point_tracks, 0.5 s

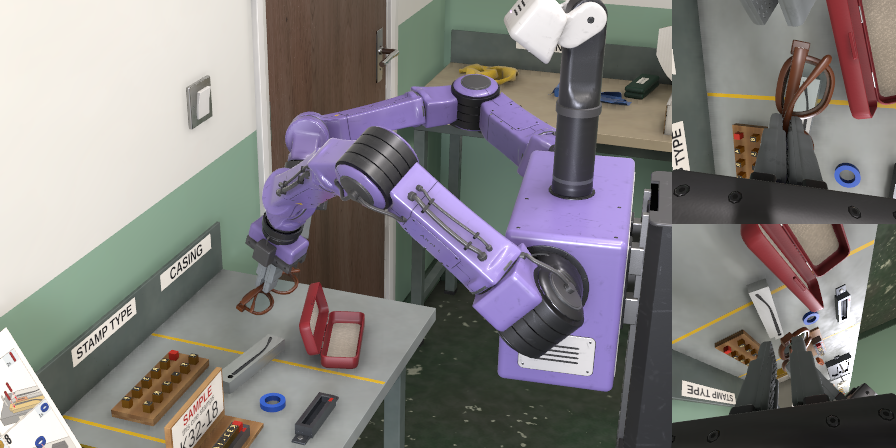R -80 40 2032, -14 98 -17, 83 2 -56, 17. L -121 100 1959, -23 71 67, 78 55 -31, 6. Base. Camera 1074, -1 -91 -42
0: (300.6, 181.1, 2.052)
1: (282.9, 244.9, 2.042)
2: (299.4, 245.6, 2.021)
10: (279.2, 232.2, 1.879)
11: (271.4, 284.4, 1.955)
12: (260.1, 276.0, 1.963)
base: (0.000, 0.000, 0.000)

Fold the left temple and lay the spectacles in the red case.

0: (365.6, 221.1, 2.081)
1: (349.4, 284.2, 2.072)
2: (363.7, 285.9, 2.062)
10: (316.8, 227.0, 1.933)
11: (318.6, 286.7, 1.990)
12: (304.9, 283.7, 1.995)
